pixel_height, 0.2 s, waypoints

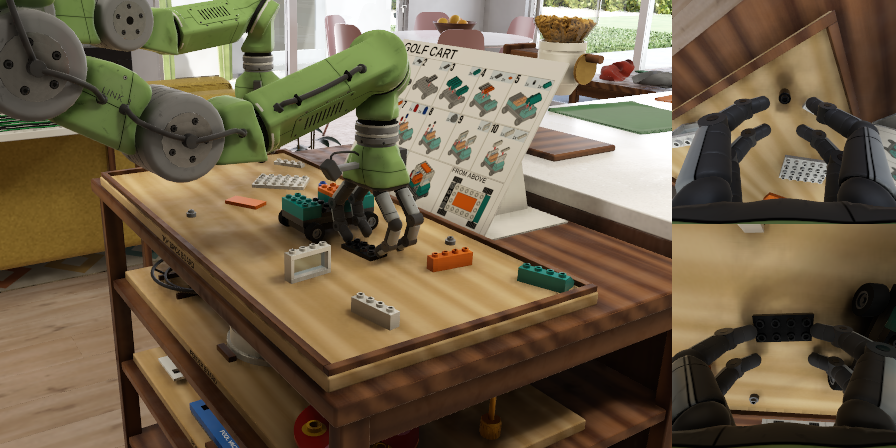R 58 378 978, 0 100 0, -62 0 78, 54, tips 19 -35 135, 18 35 135, -18 36 135, -18 -35 135. L -149 346 1443, 0 100 0, 100 0 4, 40, tips 18 32 146, 18 -24 146, -18 -24 146, -18 24 146. Base. Camera 404, 0 34 94, 100 -1 0

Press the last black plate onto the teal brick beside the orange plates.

R372244025500500500484t500510495i500490495m500489495r500510495 L259144059500500500498t500495501i500496501m500496501r500504501 B500500500
